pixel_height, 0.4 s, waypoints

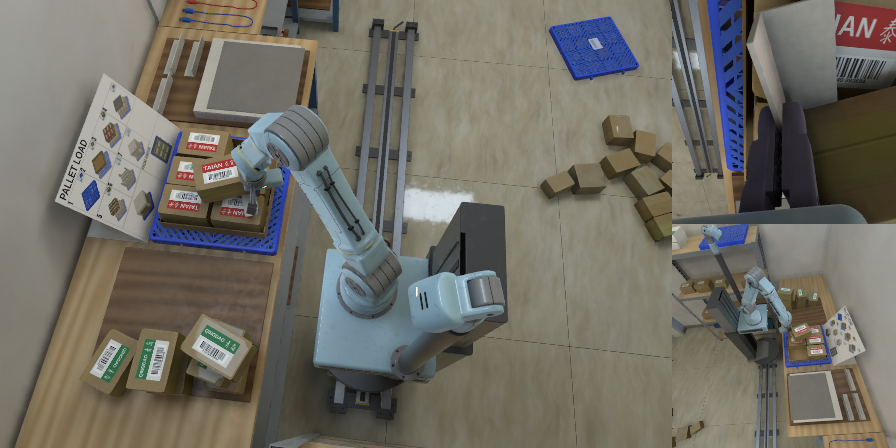R -226 1226 616, -11 99 -1, -97 -11 -23, 2. Base. Camera 1391, 0 92 39, 100 0 0

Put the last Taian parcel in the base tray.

R282165163501534500498 B500500500
